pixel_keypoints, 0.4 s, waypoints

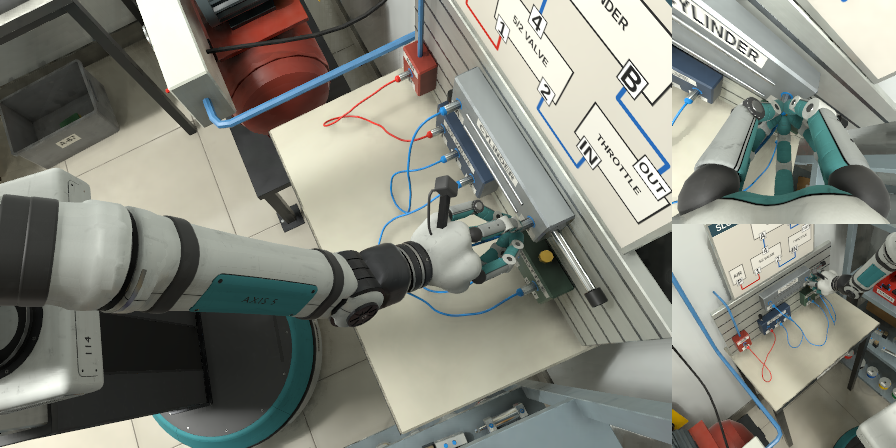R 233 11 640, 88 -25 41, 29 96 -4, 8, tips 0 -12 147, 11 -4 147, 8 10 148, -6 9 147, -10 -4 147. Camera 884, -16 -28 -95

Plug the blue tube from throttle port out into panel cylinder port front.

R598547500665499500670523500t500498499i502499500m501502499r499494495l504507495
